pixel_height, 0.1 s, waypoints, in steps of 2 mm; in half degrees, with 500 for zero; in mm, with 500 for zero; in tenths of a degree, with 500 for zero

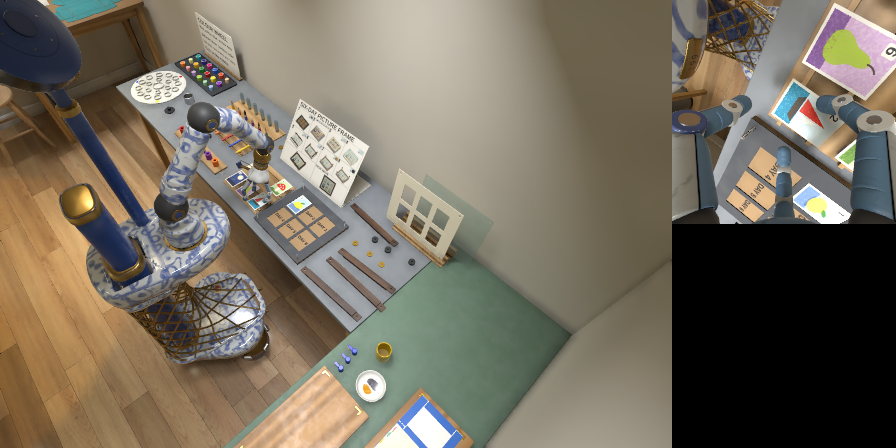R -342 1299 1098, -27 93 -23, 71 36 60, 76, tips 0 -46 146, 40 23 146, -40 23 147. Base. Camera 2186, 0 81 59, 100 0 0

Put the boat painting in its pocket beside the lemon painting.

R253195443500500500502t500501500i500500500m500500499 B500500500
